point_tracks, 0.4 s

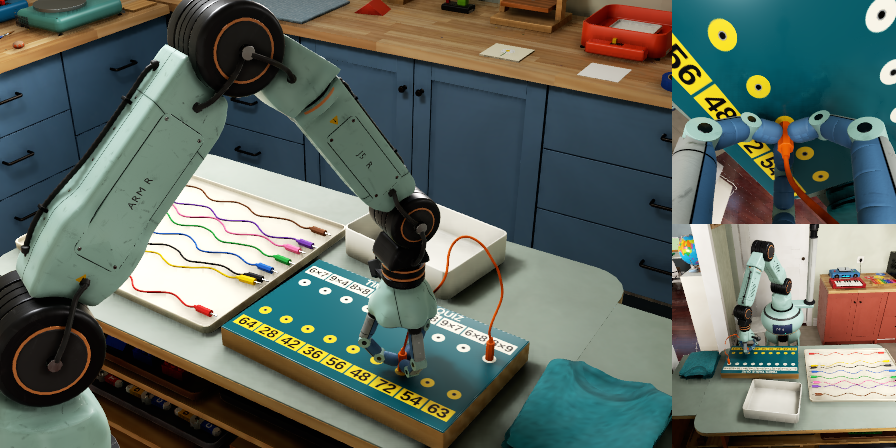R 95 203 1302, 2 87 49, 99 5 -13, 7, tips 0 -10 132, 11 6 132, -11 6 132. Base. Camera 1669, -2 -87 -49
0: (401.7, 294.8, 1.243)
1: (391.0, 363.0, 1.304)
2: (409.9, 364.3, 1.300)
3: (0.000, -0.010, 0.132)
4: (0.011, 0.006, 0.132)
5: (-0.011, 0.006, 0.132)
base: (0.000, 0.000, 0.000)

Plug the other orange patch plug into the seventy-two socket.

0: (402.7, 290.0, 1.239)
1: (391.3, 358.5, 1.301)
2: (411.6, 359.9, 1.297)
3: (0.000, 0.008, 0.117)
4: (-0.014, -0.008, 0.107)
5: (0.014, -0.008, 0.107)
